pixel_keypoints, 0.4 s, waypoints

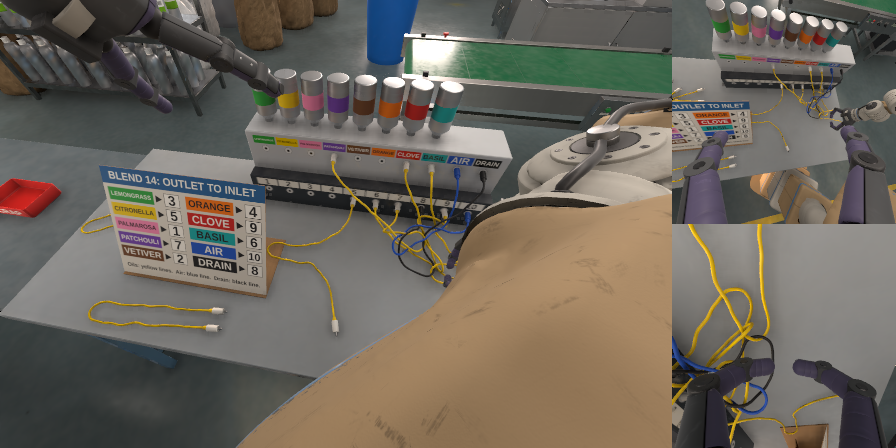R 263 117 653, -19 53 82, -38 73 -56, 18, tips 0 -18 130, 0 17 131. L -135 -138 294, 33 12 94, 94 3 -33, 126, tips 0 75 146, 0 -74 147. Base. Head -45 52. Camera 703, 0 -61 -79

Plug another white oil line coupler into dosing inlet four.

R640541610611564590612583592t500500500i500500499 L241156513 B500500500
